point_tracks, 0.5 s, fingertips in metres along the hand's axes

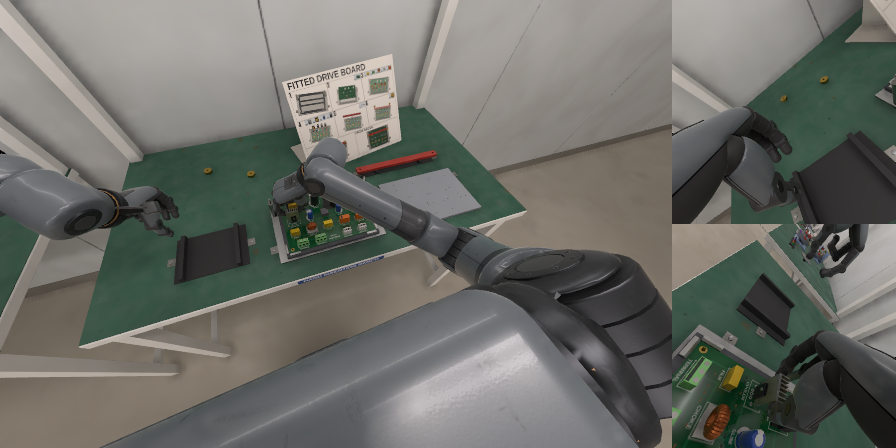R -128 -42 646, -5 39 92, -99 7 -8, 16, tips 17 25 123, 26 69 125, 6 45 63, -14 43 57. L -387 -3 518, 0 55 83, 31 79 -52, 35, tips 17 -21 124, 26 -72 125, 6 -72 125, -13 -40 66. Base. Head -21 56. Camera 579, 0 -56 -83
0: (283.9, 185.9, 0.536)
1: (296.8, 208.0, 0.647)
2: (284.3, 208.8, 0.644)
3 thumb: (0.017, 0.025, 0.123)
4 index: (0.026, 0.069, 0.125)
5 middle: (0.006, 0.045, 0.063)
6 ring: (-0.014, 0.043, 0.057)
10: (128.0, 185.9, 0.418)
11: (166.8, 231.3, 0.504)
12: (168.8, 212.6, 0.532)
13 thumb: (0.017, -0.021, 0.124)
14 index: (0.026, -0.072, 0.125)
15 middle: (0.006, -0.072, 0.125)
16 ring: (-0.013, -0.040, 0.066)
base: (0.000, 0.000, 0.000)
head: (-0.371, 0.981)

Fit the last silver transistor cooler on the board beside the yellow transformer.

0: (284.0, 186.2, 0.540)
1: (294.1, 208.8, 0.651)
2: (287.0, 209.3, 0.649)
3 thumb: (0.022, 0.048, 0.116)
4 index: (0.024, 0.047, 0.117)
5 middle: (0.006, 0.044, 0.064)
6 ring: (-0.013, 0.042, 0.057)
10: (128.1, 185.8, 0.418)
11: (166.9, 231.3, 0.504)
12: (168.9, 212.6, 0.532)
13 thumb: (0.017, -0.022, 0.124)
15 middle: (0.006, -0.071, 0.125)
head: (-0.370, 0.981)
